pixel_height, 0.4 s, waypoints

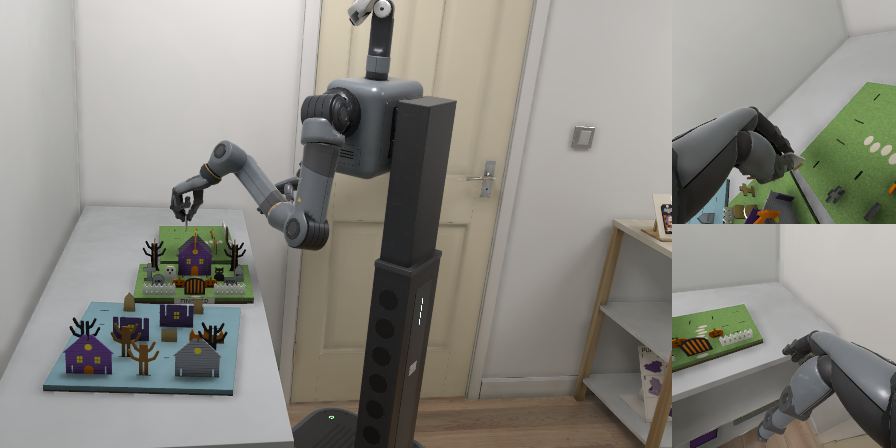R -139 687 2140, -19 85 -50, -86 10 50, 96, tips 17 -13 122, 29 106 123, 6 107 125, -18 107 121. L -371 619 1815, -5 100 0, 100 5 1, 0, tips 17 -39 123, 24 -53 124, 6 -52 124, -13 -42 57. Base. Camera 764, 3 32 95, 100 -9 0

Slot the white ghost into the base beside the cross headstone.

R275210077501499499500t500500500 L200227090500477500500t504474488i499515493m500512494r500500500 B500500500
